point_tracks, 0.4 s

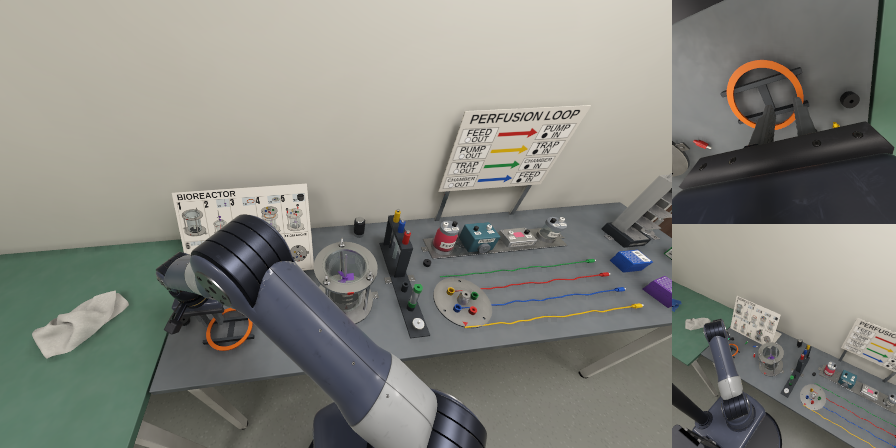R -341 267 731, 1 73 69, -99 9 -8, 28. Base. Head -7 44. Camera 763, 0 -72 -69
0: (195.9, 296.3, 0.649)
1: (220.9, 318.5, 0.733)
2: (203.1, 320.6, 0.729)
base: (0.000, 0.000, 0.000)
head: (-0.115, 0.760)

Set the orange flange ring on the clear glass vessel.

0: (187.8, 303.3, 0.657)
1: (213.1, 324.5, 0.741)
2: (195.4, 326.6, 0.737)
